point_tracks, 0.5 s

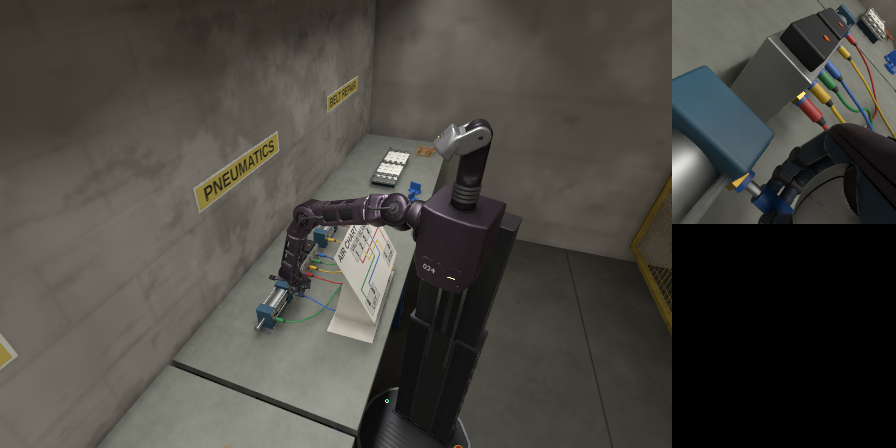R -149 287 1483, 1 88 47, 33 -45 83, 11, tips 12 26 104, 20 49 105, 6 49 105, -9 36 47, -18 35 43. Base. Camera 1132, 0 -83 -56
0: (297.1, 268.8, 1.426)
1: (297.2, 295.1, 1.471)
2: (300.3, 290.5, 1.496)
3: (0.012, 0.026, 0.104)
4: (0.020, 0.049, 0.105)
5: (0.006, 0.049, 0.105)
6: (-0.009, 0.036, 0.047)
7: (-0.018, 0.035, 0.043)
base: (0.000, 0.000, 0.000)

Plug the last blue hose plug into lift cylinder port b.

0: (294.0, 268.5, 1.427)
1: (294.6, 293.9, 1.476)
2: (296.7, 290.9, 1.493)
3: (0.020, 0.069, 0.077)
4: (0.015, 0.026, 0.093)
5: (0.003, 0.027, 0.091)
7: (-0.018, 0.034, 0.044)
